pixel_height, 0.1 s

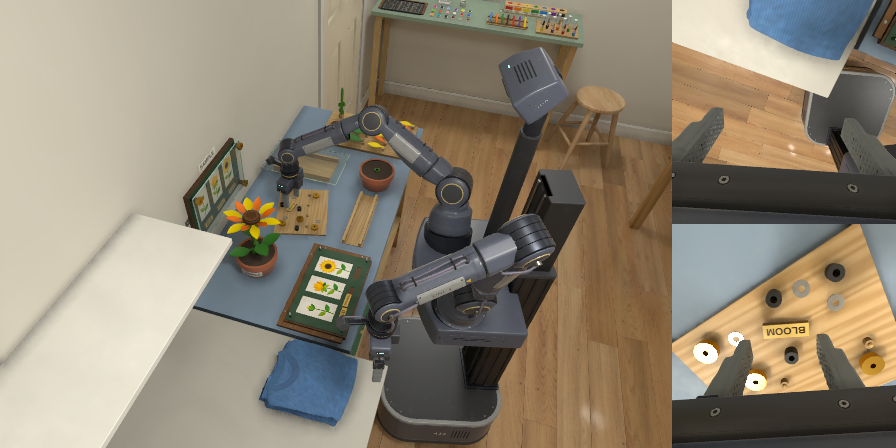R -137 1277 1355, 0 100 0, 47 0 88, 59. L 122 1081 605, 0 100 0, 4 0 100, 110. Base. Camera 1335, 2 72 69, 100 -2 0

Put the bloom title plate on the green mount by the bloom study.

R290198055500501500500 L375354254 B500500500
